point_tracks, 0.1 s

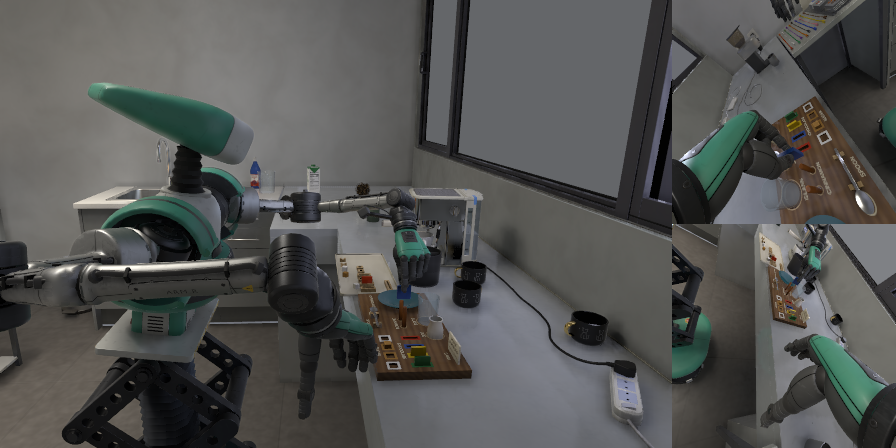R -12 213 584, -1 97 25, 45 -22 87, 96, tips 15 -12 123, 21 106 124, 4 106 125, -13 107 122, -28 104 102. L 165 151 1058, 0 98 18, -12 -18 98, 0, tips 15 -37 124, 17 -54 126, 6 -45 62, -10 -43 56, -22 -42 51. Base. Camera 1395, 1 -97 -25
0: (326.6, 299.2, 0.554)
1: (304.0, 407.1, 0.533)
2: (344.7, 360.5, 0.634)
3: (0.015, -0.012, 0.123)
4: (0.021, 0.106, 0.124)
5: (0.004, 0.106, 0.125)
6: (-0.013, 0.107, 0.122)
7: (-0.028, 0.104, 0.102)
10: (404.7, 236.9, 1.036)
11: (401.9, 283.8, 1.068)
12: (404.1, 286.4, 1.048)
13: (0.015, -0.037, 0.124)
14: (0.017, -0.054, 0.126)
15: (0.006, -0.045, 0.062)
16: (-0.010, -0.043, 0.056)
17: (-0.022, -0.042, 0.051)
base: (0.000, 0.000, 0.000)

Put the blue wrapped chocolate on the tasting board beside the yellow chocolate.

0: (326.5, 299.3, 0.553)
1: (303.9, 407.2, 0.533)
2: (344.6, 360.5, 0.634)
10: (412.0, 244.0, 0.988)
11: (409.1, 292.9, 1.020)
12: (411.7, 295.8, 1.000)
13: (0.016, -0.048, 0.120)
14: (0.018, -0.044, 0.121)
17: (-0.022, -0.041, 0.051)
